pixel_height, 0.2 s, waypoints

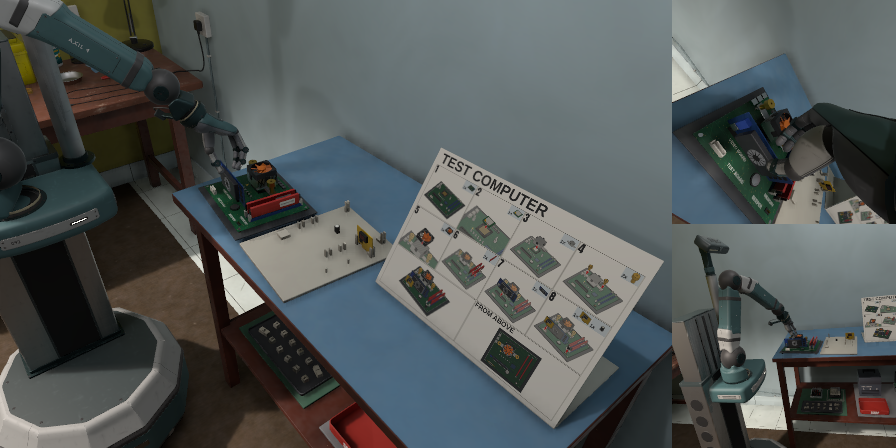R -259 628 1091, 15 95 -28, 79 5 61, 24, tips 15 27 125, 21 66 125, 4 66 125. Base. Camera 735, 0 59 81, 100 0 0

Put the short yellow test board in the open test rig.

R227163112500500500499t500500500i500500500m500500500 B500500500
